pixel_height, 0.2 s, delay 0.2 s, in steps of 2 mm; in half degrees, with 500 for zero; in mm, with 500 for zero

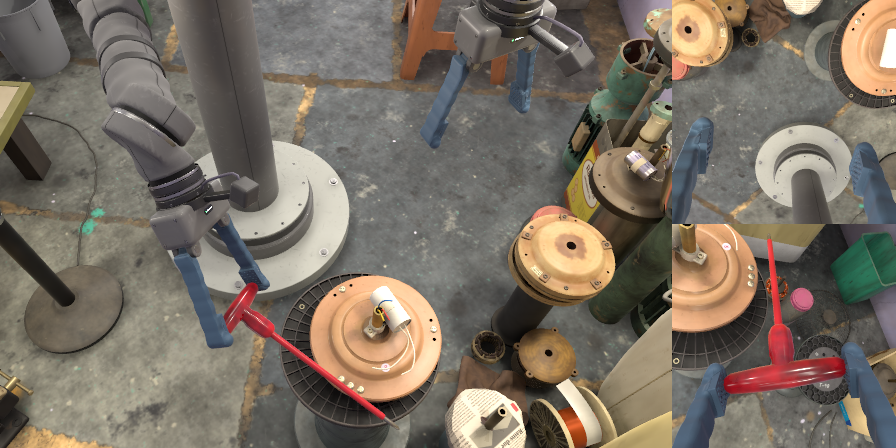R -126 639 293, 33 79 -51, -26 -44 -86, 103. L 183 509 504, 0 100 0, -90 0 -44, 124. Camera 1316, 0 83 55, 100 0 0

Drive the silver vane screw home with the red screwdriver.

R241288367490484535490
